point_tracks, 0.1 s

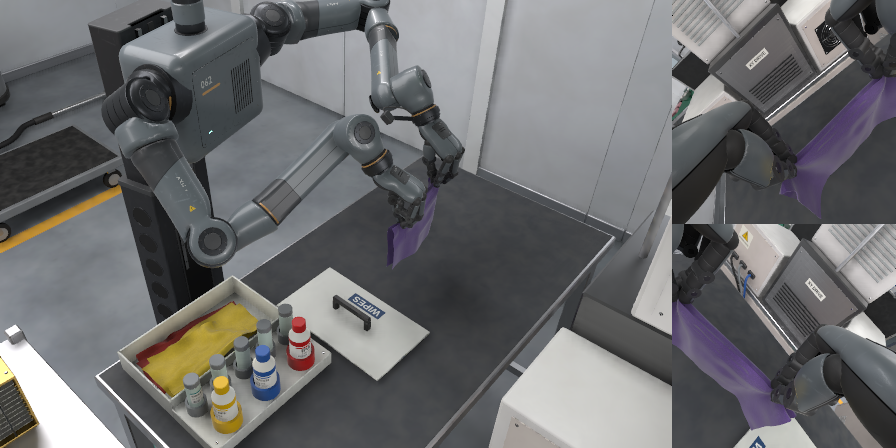R 147 -10 1322, 1 79 62, 93 22 -30, 0, tips 17 36 124, 23 47 124, 6 46 124, -14 42 56. L 232 -99 1432, 1 78 62, -73 -42 54, 0, tips 17 -37 124, 24 -48 124, 6 -45 124, -14 -43 56. Base. Camera 1039, 0 -78 -63
0: (408.3, 170.3, 1.248)
1: (400.3, 217.2, 1.325)
2: (409.5, 219.3, 1.319)
3: (0.017, 0.036, 0.124)
4: (0.023, 0.047, 0.124)
5: (0.006, 0.046, 0.124)
6: (-0.014, 0.042, 0.056)
10: (442.5, 133.4, 1.357)
11: (433.6, 177.7, 1.437)
12: (440.8, 181.1, 1.426)
13: (0.017, -0.037, 0.124)
14: (0.024, -0.048, 0.124)
15: (0.006, -0.045, 0.124)
16: (-0.014, -0.043, 0.056)
base: (0.000, 0.000, 0.000)

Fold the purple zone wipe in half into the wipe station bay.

0: (408.2, 170.3, 1.248)
1: (400.3, 217.2, 1.325)
2: (409.5, 219.3, 1.319)
3: (0.021, 0.064, 0.112)
4: (0.023, 0.034, 0.118)
5: (0.006, 0.035, 0.117)
6: (-0.013, 0.042, 0.057)
13: (0.020, -0.065, 0.112)
14: (0.023, -0.035, 0.119)
15: (0.006, -0.035, 0.117)
16: (-0.013, -0.042, 0.057)
base: (-0.003, 0.000, -0.007)
